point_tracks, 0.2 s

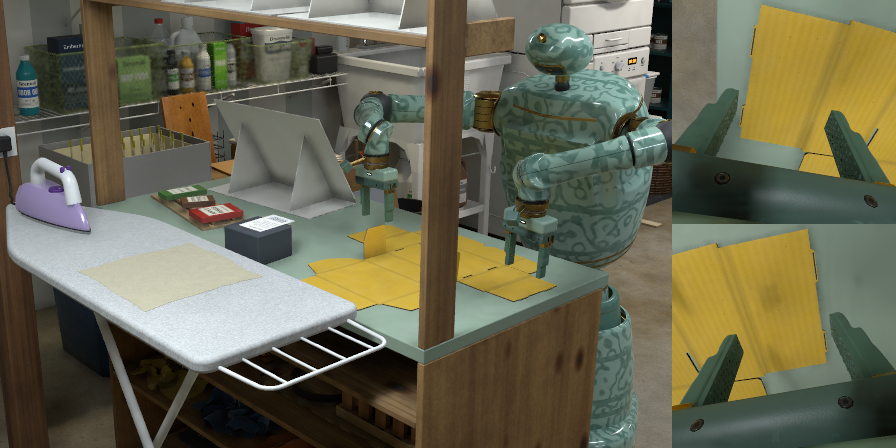R 104 -26 2458, 3 96 27, -63 -19 75, 76. L 408 90 2099, -3 93 36, -64 -30 71, 76. Base. Camera 1614, 0 -95 -31
0: (375.4, 166.1, 2.426)
1: (389.1, 216.2, 2.422)
2: (363.8, 209.1, 2.495)
10: (529.9, 212.5, 2.056)
11: (507.1, 257.3, 2.133)
12: (541.6, 272.0, 2.065)
base: (0.000, 0.000, 0.000)

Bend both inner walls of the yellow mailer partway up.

0: (374.3, 173.7, 2.432)
1: (388.2, 223.6, 2.429)
2: (363.2, 216.2, 2.502)
10: (529.9, 221.1, 2.061)
11: (507.3, 265.8, 2.138)
12: (541.5, 280.5, 2.069)
